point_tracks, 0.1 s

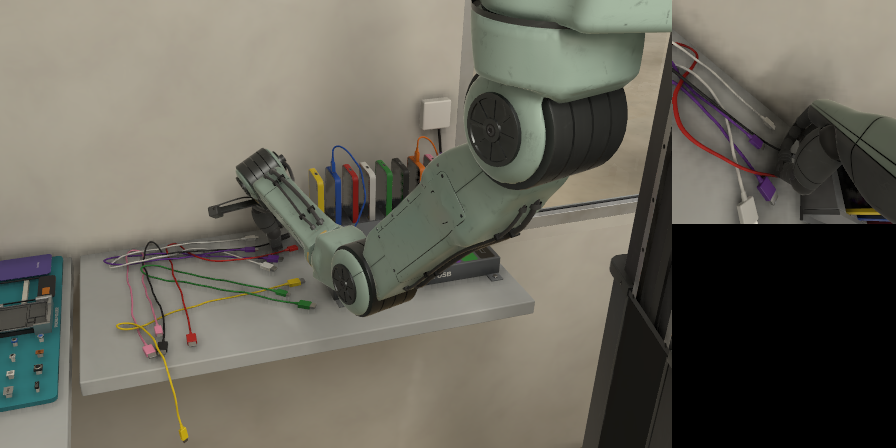R -117 39 1540, 20 81 56, -14 -54 83, 0, tips 23 49 128, 25 62 131, 8 54 75, -14 52 67. Camera 1612, -1 -88 -47
0: (260.8, 192.6, 1.473)
1: (276.4, 245.5, 1.532)
2: (275.6, 239.9, 1.548)
3: (0.023, 0.049, 0.128)
4: (0.025, 0.062, 0.131)
5: (0.008, 0.054, 0.075)
6: (-0.014, 0.052, 0.067)

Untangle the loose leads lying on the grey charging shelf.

0: (260.9, 193.4, 1.473)
1: (276.5, 246.2, 1.532)
2: (275.6, 240.5, 1.549)
3: (0.025, 0.064, 0.120)
4: (0.028, 0.048, 0.121)
5: (0.008, 0.055, 0.074)
6: (-0.014, 0.053, 0.065)
